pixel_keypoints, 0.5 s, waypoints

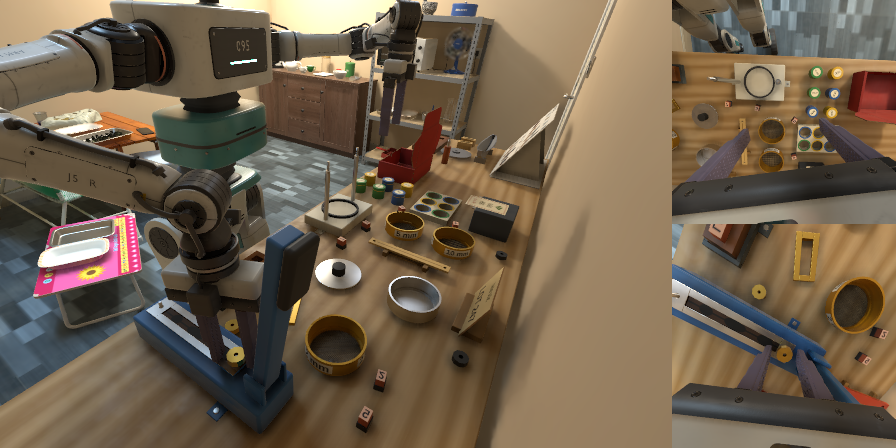R -155 199 505, 1 87 49, 98 9 -17, 45. L 152 -277 922, -5 85 52, 38 -47 80, 128. Base. Camera 524, 5 -85 -52

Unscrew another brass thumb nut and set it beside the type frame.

R386602502388689497411695507 L559282500 B500500500
